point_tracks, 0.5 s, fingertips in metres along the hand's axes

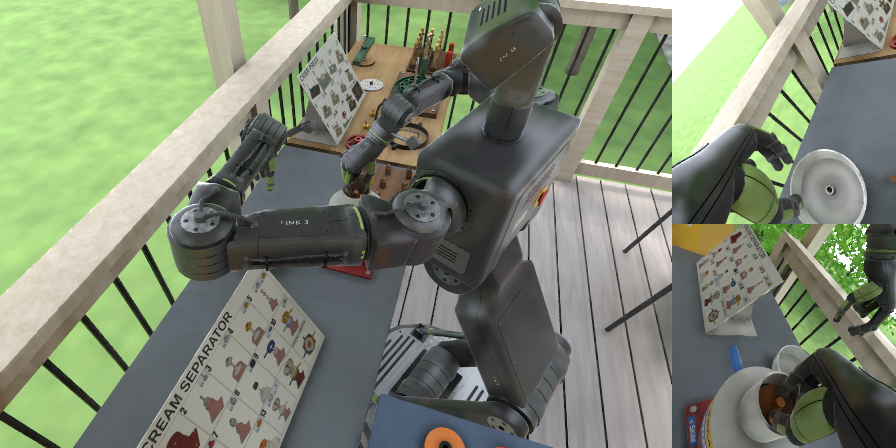R 54 -86 1078, -4 75 66, -89 27 -36, 7, tips 14 31 124, 15 64 125, 7 43 68, -10 41 60, -21 40 55. L -174 -107 1014, 1 69 72, 54 60 -59, 36, tips 15 -21 124, 24 -73 125, 6 -72 126, -10 -40 66, -21 -39 60. Base. Camera 964, -1 -69 -72
0: (359.4, 149.7, 0.998)
1: (360.4, 188.4, 1.083)
2: (351.2, 190.9, 1.073)
3 thumb: (0.014, 0.031, 0.124)
4 index: (0.015, 0.064, 0.125)
5 middle: (0.007, 0.043, 0.068)
6 ring: (-0.010, 0.041, 0.060)
7 little: (-0.021, 0.040, 0.055)
10: (256.1, 137.5, 0.928)
11: (268.7, 185.3, 0.998)
12: (258.5, 172.9, 1.031)
13 thumb: (0.015, -0.021, 0.124)
14 index: (0.024, -0.073, 0.125)
15 middle: (0.006, -0.072, 0.126)
16 ring: (-0.010, -0.040, 0.066)
17 little: (-0.021, -0.039, 0.060)
base: (0.000, 0.000, 0.000)

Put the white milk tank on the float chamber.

0: (360.9, 131.3, 0.974)
1: (363.7, 171.8, 1.061)
2: (350.2, 175.2, 1.047)
3 thumb: (0.015, 0.024, 0.124)
4 index: (0.015, 0.070, 0.125)
5 middle: (0.006, 0.043, 0.072)
6 ring: (-0.010, 0.041, 0.064)
7 little: (-0.021, 0.039, 0.058)
10: (255.7, 147.7, 0.950)
11: (269.2, 193.0, 1.022)
12: (256.9, 181.7, 1.052)
15 middle: (0.006, -0.072, 0.125)
17 little: (-0.021, -0.039, 0.059)
